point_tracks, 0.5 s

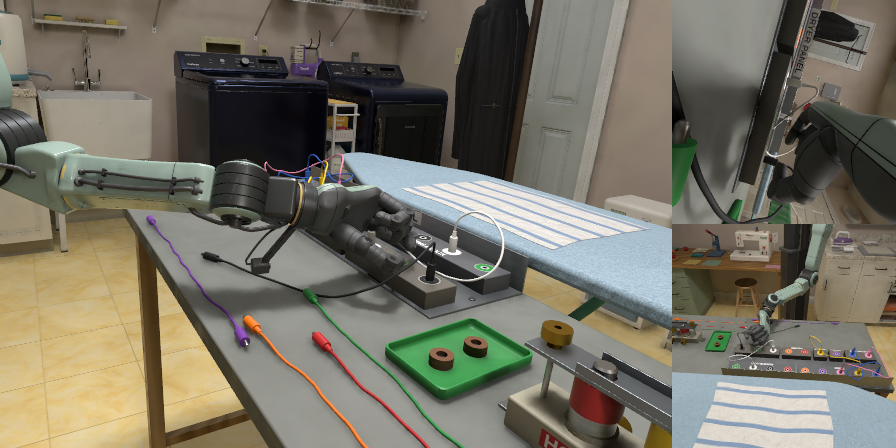R 111 46 737, 84 50 -19, 41 -36 84, 22, tips 22 27 129, 23 84 130, 8 52 86, -13 48 77. Base. Camera 329, 6 -95 -31
0: (341.6, 213.1, 0.761)
1: (407.3, 260.6, 0.720)
2: (415.4, 248.8, 0.755)
3: (0.022, 0.027, 0.129)
4: (0.023, 0.084, 0.130)
5: (0.008, 0.052, 0.086)
6: (-0.013, 0.048, 0.077)
base: (0.000, 0.000, 0.000)

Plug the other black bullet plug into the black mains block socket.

0: (309.6, 185.0, 0.759)
1: (356.2, 251.9, 0.735)
2: (368.2, 240.3, 0.774)
3: (0.022, 0.024, 0.129)
4: (0.022, 0.088, 0.130)
5: (0.008, 0.052, 0.089)
6: (-0.013, 0.048, 0.079)
